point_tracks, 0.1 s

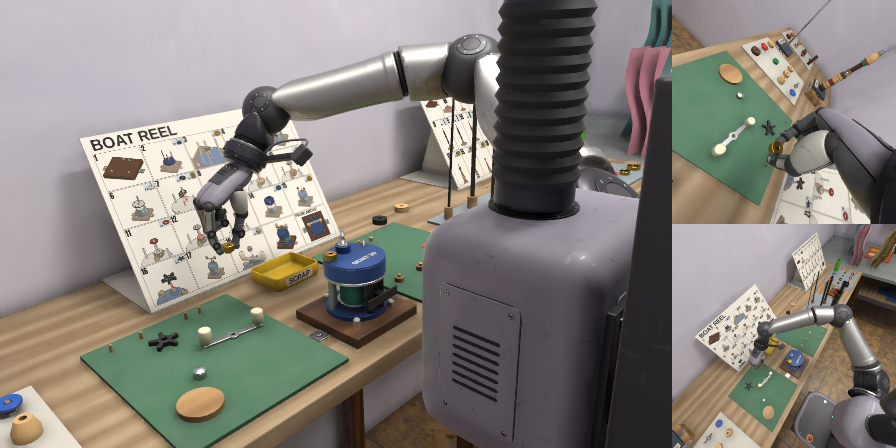R -156 30 822, 6 94 34, -77 26 -58, 5, tips 11 27 104, 13 51 105, 6 38 53, -9 36 47. Base. Camera 429, -5 -94 -35
0: (215.2, 162.2, 0.781)
1: (234.2, 241.2, 0.830)
2: (218.6, 246.3, 0.815)
3: (0.011, 0.027, 0.104)
4: (0.013, 0.051, 0.105)
5: (0.006, 0.038, 0.053)
6: (-0.009, 0.036, 0.047)
base: (0.000, 0.000, 0.000)

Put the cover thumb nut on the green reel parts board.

0: (190.0, 197.6, 0.790)
1: (209.1, 275.0, 0.834)
2: (195.1, 277.5, 0.829)
3: (0.013, 0.038, 0.101)
4: (0.015, 0.040, 0.101)
